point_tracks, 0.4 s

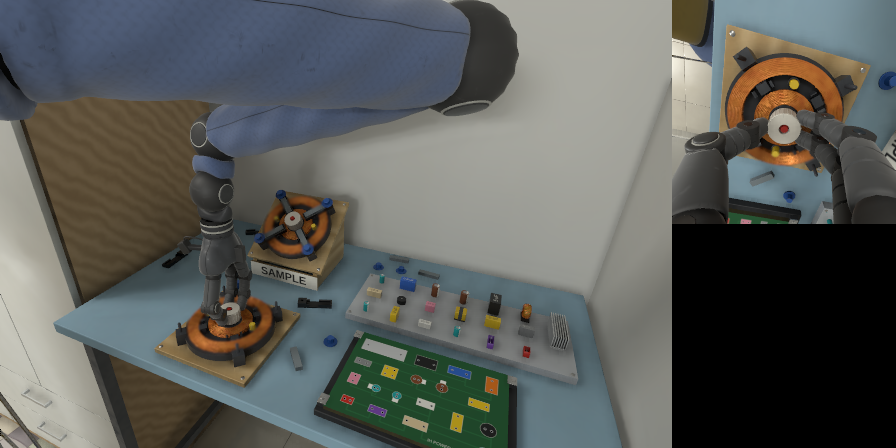R -225 177 805, -1 90 43, 22 -42 88, 33, tips 0 -30 176, 15 25 178, -15 25 178. Base. Camera 583, 1 -90 -44
0: (220.9, 257.8, 0.753)
1: (221.9, 315.0, 0.782)
2: (233.6, 299.6, 0.828)
3: (0.000, -0.030, 0.176)
4: (0.015, 0.025, 0.178)
5: (-0.015, 0.025, 0.178)
base: (0.000, 0.000, 0.000)

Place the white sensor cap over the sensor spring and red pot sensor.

0: (220.6, 257.9, 0.753)
1: (231.4, 315.4, 0.781)
2: (224.3, 299.2, 0.829)
3: (0.000, -0.035, 0.176)
4: (0.015, 0.030, 0.178)
5: (-0.015, 0.030, 0.178)
